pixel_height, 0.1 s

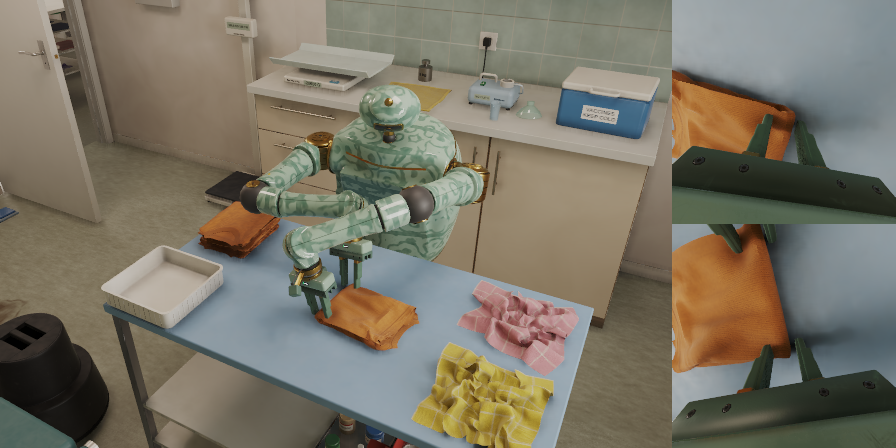R 24 975 1282, -1 95 -31, -80 18 58, 32. L -54 975 1163, 19 98 -1, -80 17 57, 32. Base. Camera 1001, -1 52 85, 100 2 0

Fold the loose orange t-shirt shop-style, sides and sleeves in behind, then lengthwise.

R350282023 L320311023 B500500500
